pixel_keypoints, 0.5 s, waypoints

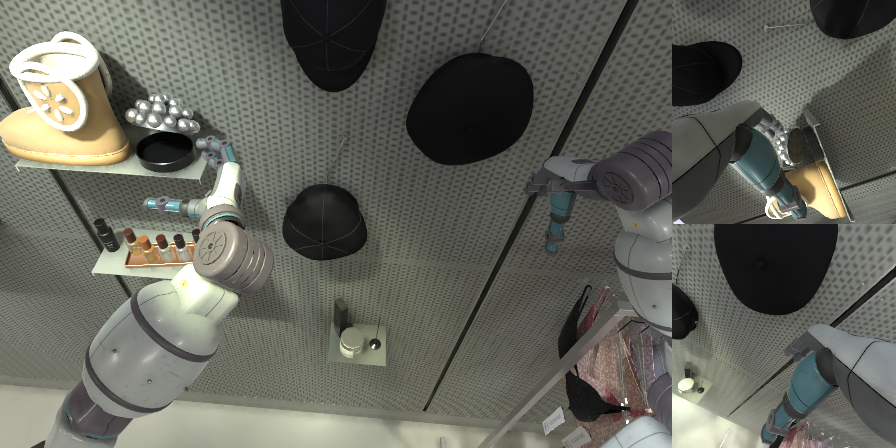R 384 -16 817, -2 64 77, 8 -76 64, 119, tips 21 -14 152, 30 130 154, 6 130 155. L -269 -82 773, -86 -28 43, -49 70 -52, 119, tips 21 14 152, 30 -130 154, 6 -130 154. Camera 2473, 2 -66 -75

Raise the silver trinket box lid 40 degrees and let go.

R733416499t500500500 L398454498t500500500i500501500m500500500
